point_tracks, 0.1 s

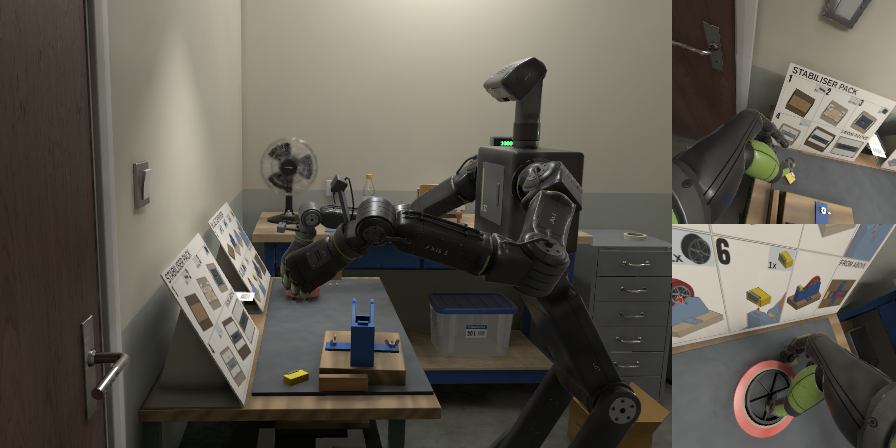R -122 183 1931, 18 98 -7, -65 17 74, 69, tips 15 4 125, 24 88 126, 7 88 125, -10 40 66, -22 39 60. L -69 104 1175, -18 47 86, 90 -27 33, 8, tips 15 -30 124, 15 -63 125, 7 -44 74, -10 -40 66, -21 -39 59. Base. Camera 556, 2 -99 -17
0: (288.8, 243.9, 1.939)
1: (304.6, 280.4, 1.899)
2: (287.1, 283.3, 1.964)
3: (0.015, 0.004, 0.125)
4: (0.024, 0.088, 0.126)
5: (0.007, 0.088, 0.125)
6: (-0.010, 0.040, 0.066)
7: (-0.022, 0.039, 0.060)
10: (307.5, 250.7, 1.071)
11: (305.4, 275.9, 1.180)
12: (291.9, 280.3, 1.171)
13: (0.015, -0.030, 0.124)
14: (0.015, -0.063, 0.125)
15: (0.007, -0.044, 0.074)
16: (-0.010, -0.040, 0.066)
17: (-0.021, -0.039, 0.059)
base: (0.000, 0.000, 0.000)

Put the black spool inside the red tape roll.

0: (290.0, 243.9, 1.935)
1: (305.4, 280.6, 1.896)
2: (288.7, 283.3, 1.958)
3: (0.016, 0.003, 0.124)
4: (0.024, 0.084, 0.126)
5: (0.006, 0.086, 0.125)
7: (-0.021, 0.039, 0.060)
10: (307.2, 250.7, 1.072)
11: (305.1, 276.0, 1.180)
12: (291.6, 280.4, 1.171)
17: (-0.022, -0.039, 0.059)
